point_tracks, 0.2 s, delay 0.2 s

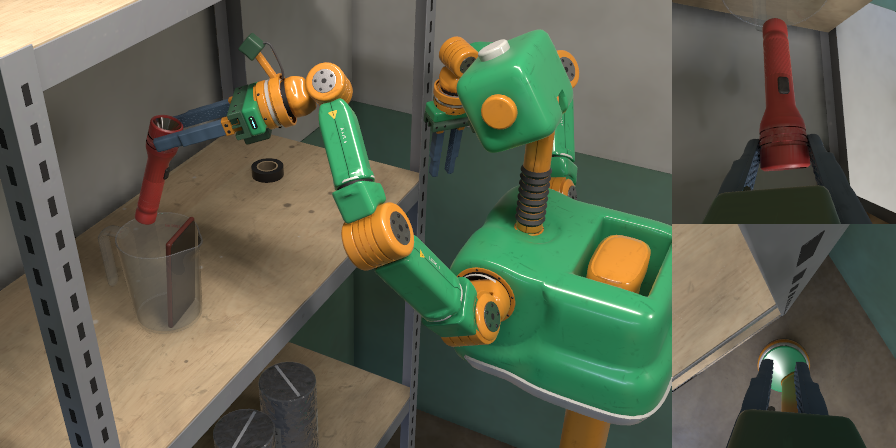R 191 -102 1572, -5 74 67, 94 -20 28, 20. L -225 -121 1170, -95 24 20, -4 56 -83, 43. Camera 847, -2 -83 -55
0: (449.8, 111.3, 1.492)
1: (430.8, 168.5, 1.566)
2: (450.8, 164.6, 1.578)
10: (250.4, 108.7, 1.145)
11: (162.4, 143.9, 1.144)
12: (171.6, 121.5, 1.196)

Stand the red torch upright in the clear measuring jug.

10: (239.2, 139.7, 1.161)
11: (156.1, 174.4, 1.174)
12: (166.0, 155.8, 1.216)
